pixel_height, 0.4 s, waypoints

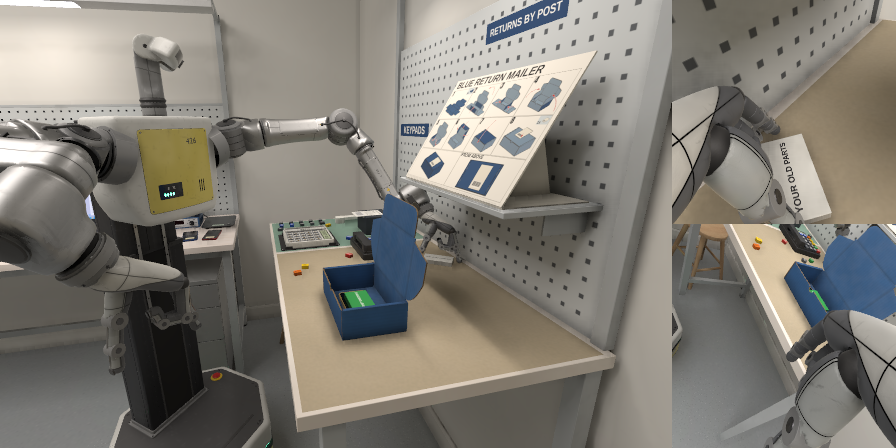R -258 286 422, 0 100 0, 60 0 80, 67, tips 9 -6 134, 16 107 135, 7 47 80, -11 43 72. L 320 407 1020, -18 90 -40, -93 -3 35, 74, tips 9 11 133, 16 -112 134, 7 -47 80, -11 -43 71. Base. Camera 425, -1 28 96, 100 2 0

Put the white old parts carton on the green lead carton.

R158337140500500499499t500500500m500500499r500500499 L438256015500499500501t500500500i500500500m500500500r500500500 B500501499
